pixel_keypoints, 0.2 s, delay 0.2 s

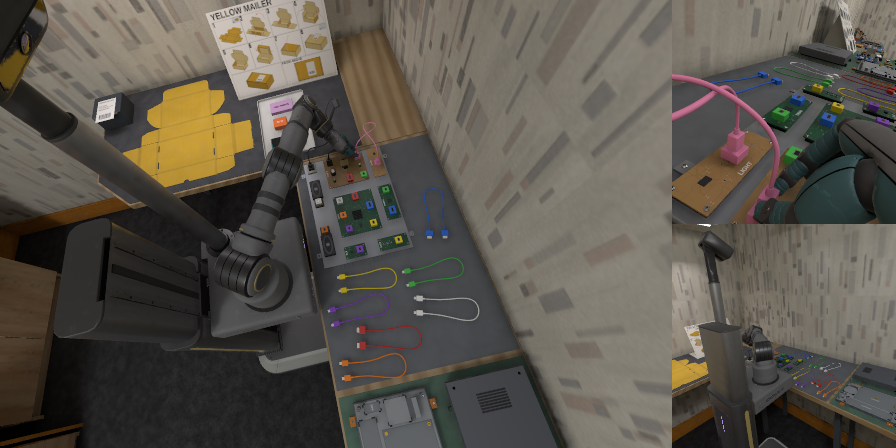R 64 -245 1040, 67 23 71, 26 82 -51, 2, tips 14 31 104, 13 52 106, 6 38 53. Base. Camera 903, -12 -39 -91

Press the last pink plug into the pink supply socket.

R488366484511383488514394483t500494500i500505500m500500500 B500500500
